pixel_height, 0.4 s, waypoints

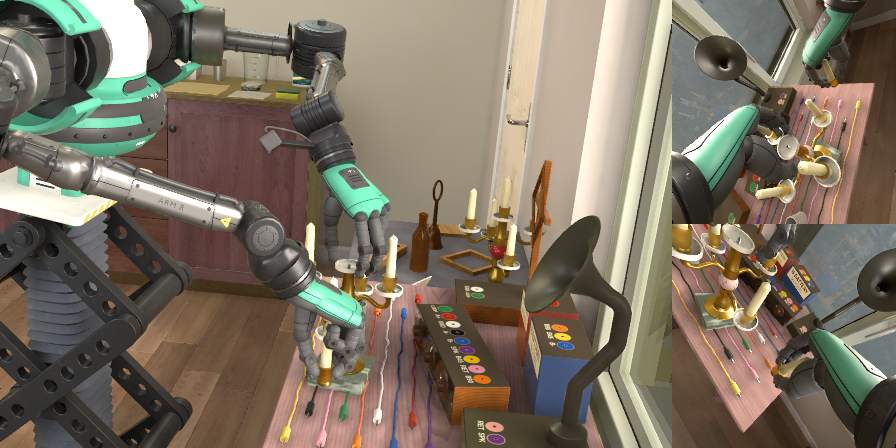R 16 516 956, -1 100 -2, 93 2 37, 13, tips 14 32 124, 23 61 125, 6 60 126, -10 43 56, -22 41 51. L 45 443 1141, 1 100 0, -65 0 76, 52, tips 15 -13 124, 24 -80 125, 7 -80 126, -10 -40 66, -21 -39 60. Base. Camera 703, 2 32 95, 100 -6 0

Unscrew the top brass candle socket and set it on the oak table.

R302408143499534500487t500510497i499496499m500494497r500500500l501499501 L348260260500500500499t500500500i500501500r500500500l501500500 B500500500
